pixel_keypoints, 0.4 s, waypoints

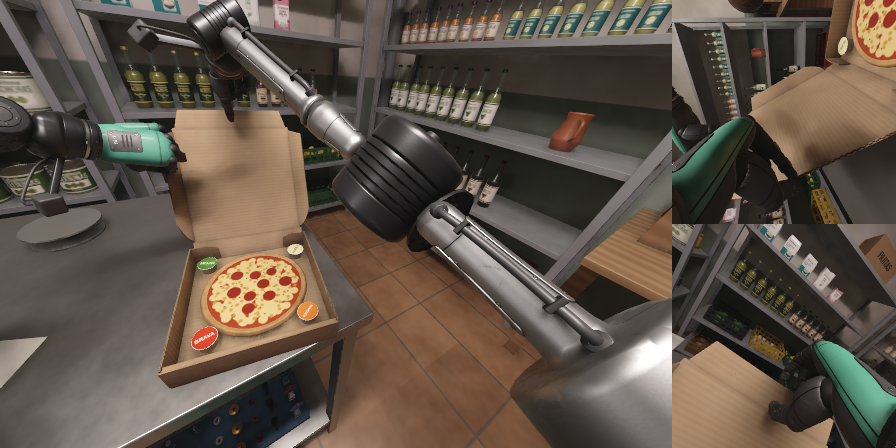R -246 -265 517, -21 49 85, -29 -86 42, 17, tips 15 24 124, 15 69 126, 6 44 74, -10 40 66, -21 39 60. L -341 -121 484, -13 2 99, -98 16 -13, 1, tips 16 -22 124, 20 -31 117, 7 -45 63, -10 -43 55, -22 -42 51. Base. Head -20 25. Camera 1262, 6 -82 -57

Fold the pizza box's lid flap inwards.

R387288507398358537396341517t500499500i500500500m500500500r500500500l500500500 L301386500339415501346414499t506463486i506522480m500500500r500500500l500500500 B500500500
